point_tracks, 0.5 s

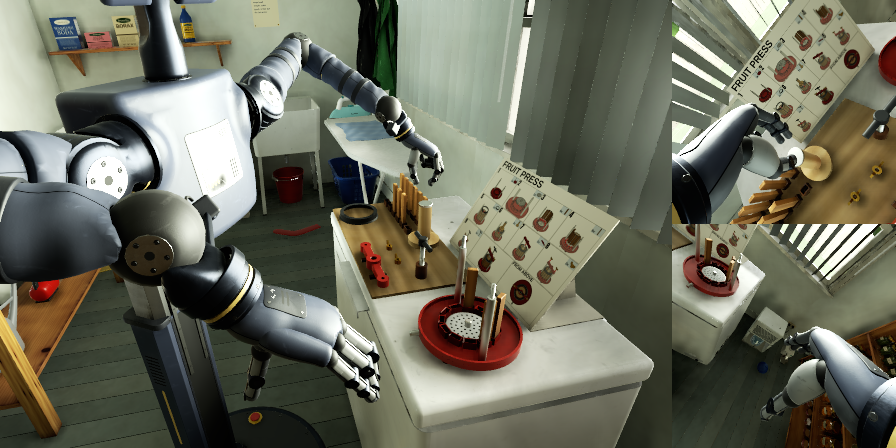R -29 164 426, 4 89 46, 99 -11 12, 96, tips 15 -12 123, 21 106 124, 4 106 125, -13 107 122, -28 104 102. L 250 -125 1157, 5 89 46, -98 -4 18, 24, tips 15 -27 125, 24 -66 125, 6 -66 126, -10 -41 66, -22 -39 60. Base. Camera 667, -5 -89 -46
0: (298.0, 287.1, 0.370)
1: (251.6, 389.0, 0.419)
2: (362.0, 371.8, 0.432)
3: (0.015, -0.012, 0.123)
4: (0.021, 0.106, 0.124)
5: (0.004, 0.106, 0.125)
6: (-0.013, 0.107, 0.122)
7: (-0.028, 0.104, 0.102)
10: (425.0, 137.7, 1.102)
11: (414.9, 179.0, 1.161)
12: (430.8, 179.3, 1.153)
13: (0.015, -0.027, 0.125)
14: (0.024, -0.066, 0.125)
15: (0.006, -0.066, 0.126)
16: (-0.010, -0.041, 0.066)
17: (-0.022, -0.039, 0.060)
base: (0.000, 0.000, 0.000)

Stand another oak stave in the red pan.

0: (297.9, 287.2, 0.370)
1: (251.5, 389.1, 0.419)
2: (362.0, 371.9, 0.432)
10: (408.2, 143.1, 1.218)
11: (399.8, 181.0, 1.273)
12: (413.9, 179.9, 1.276)
13: (0.015, -0.026, 0.124)
16: (-0.010, -0.041, 0.065)
17: (-0.021, -0.039, 0.059)
